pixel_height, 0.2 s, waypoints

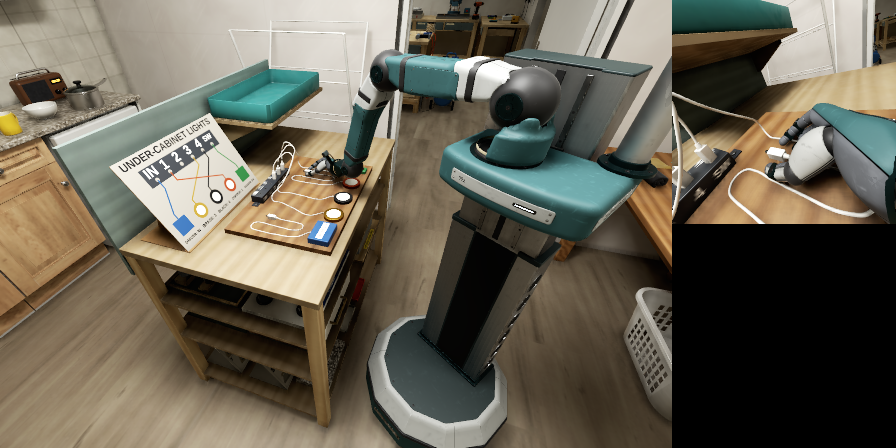R -115 614 1114, -85 50 15, 18 0 98, 20, tips 16 22 124, 16 71 126, 7 43 74. Base. Camera 644, -1 62 78, 100 2 0

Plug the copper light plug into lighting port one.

R309170027500500500501t501499500i500500500m500500500 B500500500
